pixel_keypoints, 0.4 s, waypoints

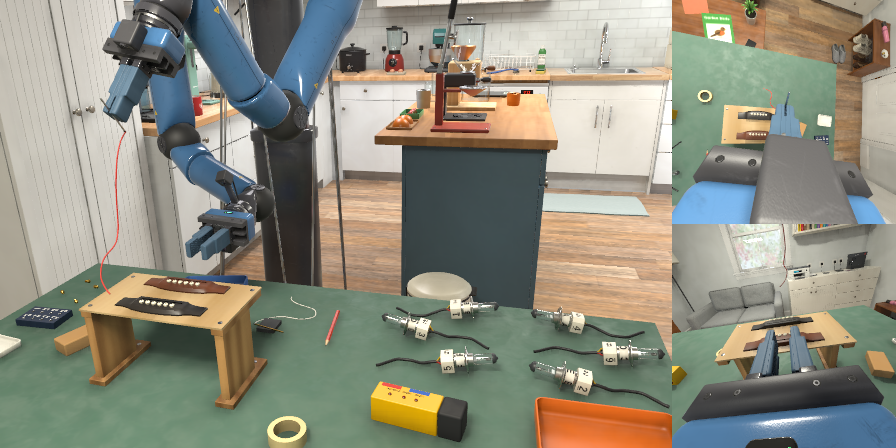R -239 44 991, -33 39 -86, -94 -13 31, 20. L -303 -159 786, -32 92 -20, -91 -25 32, 1. Base. Camera 1350, -3 -94 -34

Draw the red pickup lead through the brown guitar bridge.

R397485484377529482354518478 L339221538304327536307323527 B500500500
